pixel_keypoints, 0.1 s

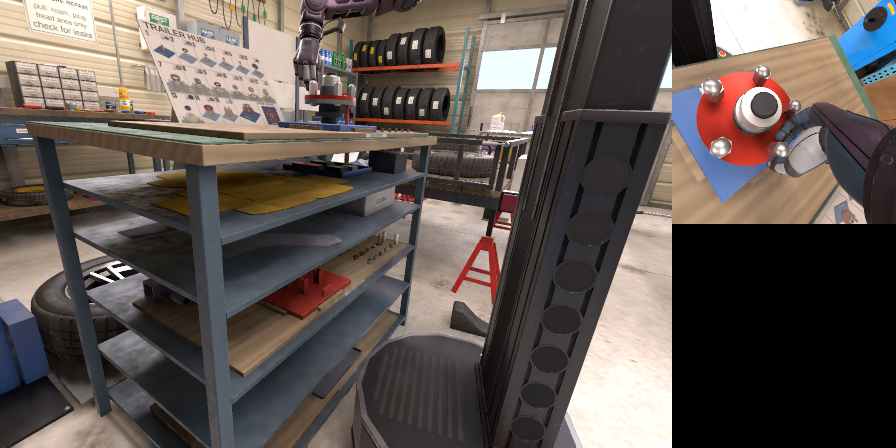R -62 -383 880, 3 77 63, -20 63 -75, 23, tips 13 20 105, 20 56 105, 6 55 105, -8 34 55, -18 32 50. Base. Camera 891, 5 -95 -30

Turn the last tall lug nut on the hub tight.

R472220501479292497475296504t500509498i499498499m499498499r500500500l500500500 B500500500
